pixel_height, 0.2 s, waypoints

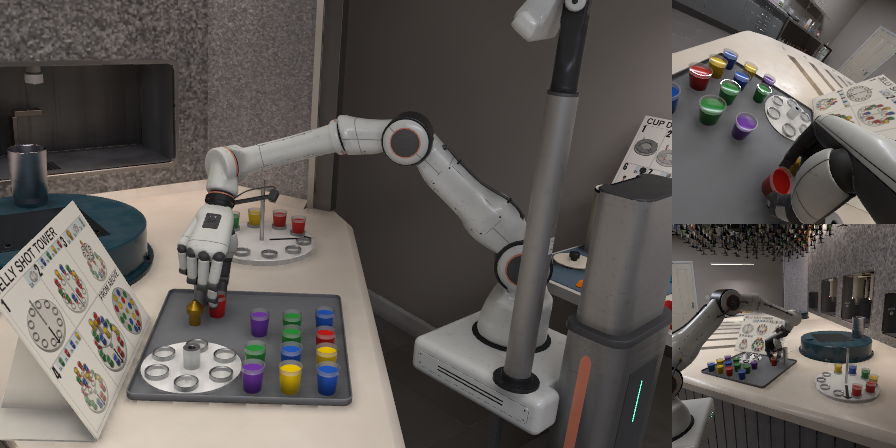R -218 666 1399, 0 100 0, -15 0 -99, 20, tips 21 37 176, 22 94 178, 9 62 103, -14 57 91, -30 56 82. Camera 719, 2 33 94, 100 -6 0

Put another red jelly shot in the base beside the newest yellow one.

R216293056500500500484t501511498i502490498m500500495r500500496l501501497
